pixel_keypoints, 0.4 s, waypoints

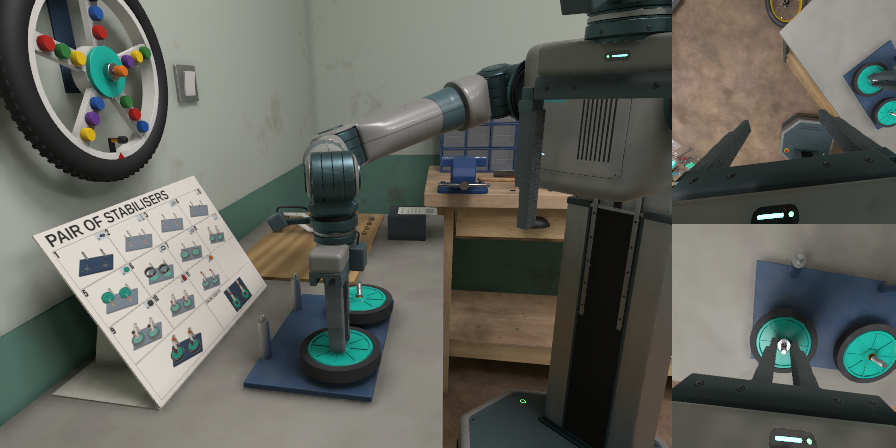R 6 180 706, 4 95 30, 23 -30 93, 23. L 250 4 420, 4 96 29, -72 -17 67, 128. Base. Camera 442, -4 -95 -29

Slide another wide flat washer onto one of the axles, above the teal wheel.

R499563501499683491506654508 L780307500684485500857528500 B500500500
